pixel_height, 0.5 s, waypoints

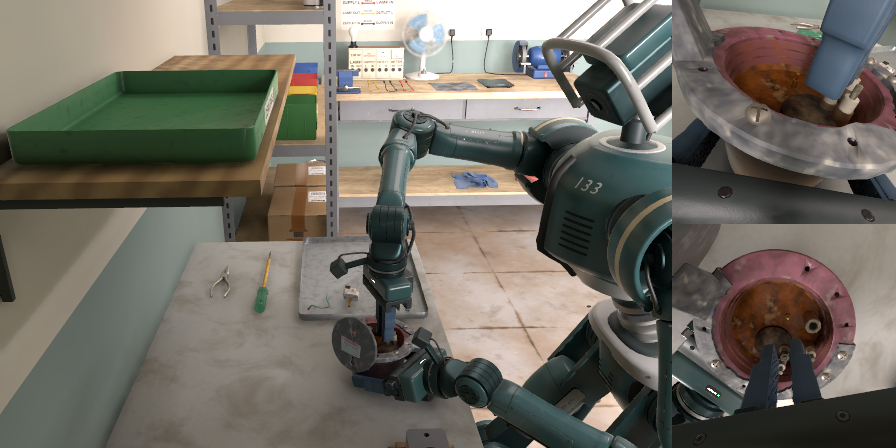R 84 609 935, 0 100 0, -32 0 95, 13. L 70 679 926, -73 29 61, 64 -2 77, 99. Base. Camera 703, 0 39 92, 100 1 0

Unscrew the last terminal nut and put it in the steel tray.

R384329094500582500500 L376365024500500500490 B500500500
